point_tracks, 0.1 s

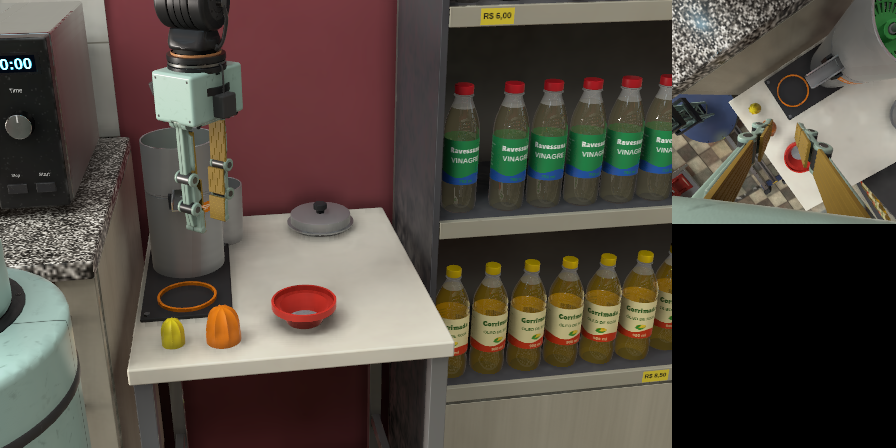R -211 -21 1316, 0 91 40, 53 -34 77, 46. Camera 703, -1 -92 -40
0: (201.5, 140.6, 1.268)
1: (193.1, 217.1, 1.291)
2: (219.4, 203.8, 1.342)

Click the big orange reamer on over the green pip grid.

0: (207.9, 173.7, 1.249)
1: (199.7, 250.8, 1.271)
2: (226.1, 236.1, 1.322)
